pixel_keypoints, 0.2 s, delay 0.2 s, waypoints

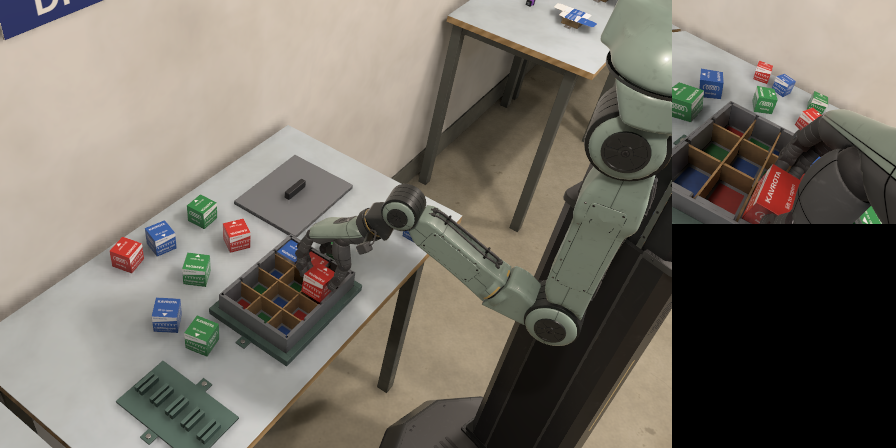R -34 106 1476, -22 82 53, -80 -46 37, 45, tips 20 22 149, 31 86 150, 8 87 150, -13 52 68. Base. Camera 1189, 9 -72 -69

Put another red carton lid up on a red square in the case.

R496509503494588506474570503t501511498i499494499m500495499r500499500 B500500500
